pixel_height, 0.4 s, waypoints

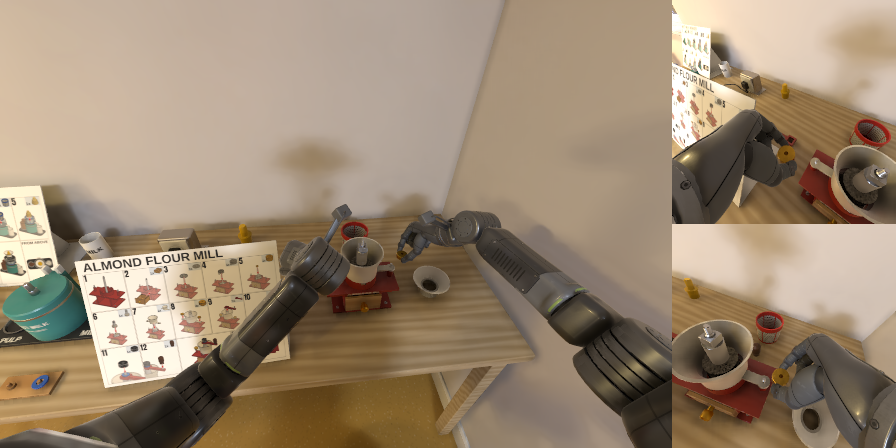R 181 536 532, -42 91 -4, -11 0 99, 12, tips 16 28 124, 16 65 126, 6 45 63, -10 43 56, -22 42 51. L -53 479 449, 28 84 46, 86 -1 -51, 13, tips 15 -27 124, 15 -64 125, 7 -45 63, -10 -43 57, -22 -42 51. Base. Camera 694, 0 63 78, 100 0 0

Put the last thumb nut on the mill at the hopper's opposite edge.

R402253157500500500488t501512497i501489497m500500500r500500500l500500500 L323264166500541500487t501489497i501510497m500500500r500500499l500500500
